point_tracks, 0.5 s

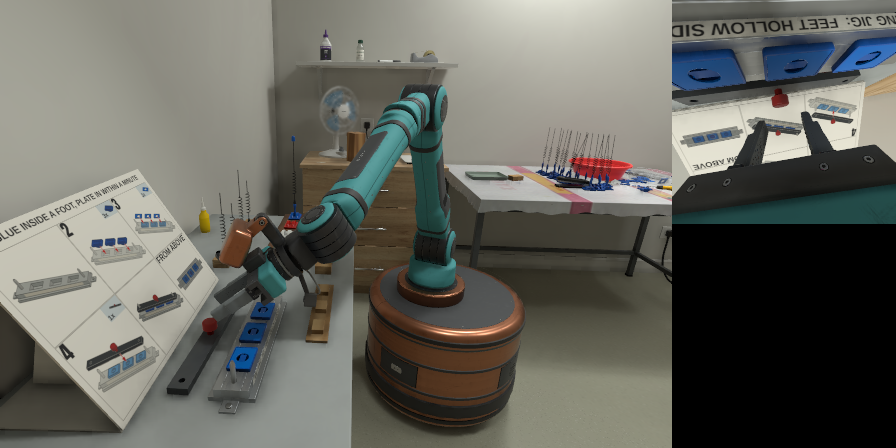R -202 141 676, -83 56 3, 19 33 -92, 47. Base. Camera 434, 1 -94 -33
0: (276.7, 265.1, 0.673)
1: (221.7, 293.4, 0.707)
2: (218.6, 313.5, 0.645)
base: (0.000, 0.000, 0.000)

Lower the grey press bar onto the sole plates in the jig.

0: (266.8, 279.8, 0.680)
1: (212.8, 307.2, 0.714)
2: (208.9, 328.4, 0.651)
